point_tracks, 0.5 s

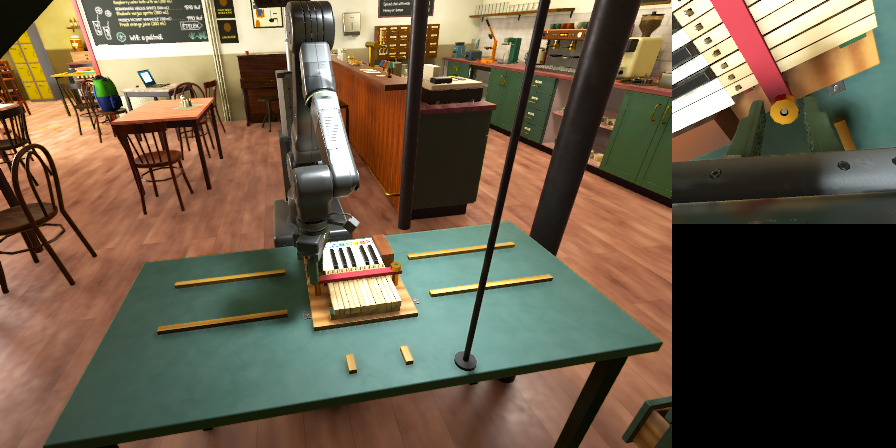R -46 116 816, 3 87 49, -21 49 -85, 34. Base. Camera 1323, -3 -87 -49
0: (312.6, 228.2, 0.757)
1: (318.4, 265.5, 0.839)
2: (312.6, 279.4, 0.793)
base: (0.000, 0.000, 0.000)

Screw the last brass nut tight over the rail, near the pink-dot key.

0: (312.5, 217.8, 0.746)
1: (318.0, 256.7, 0.828)
2: (313.1, 270.1, 0.783)
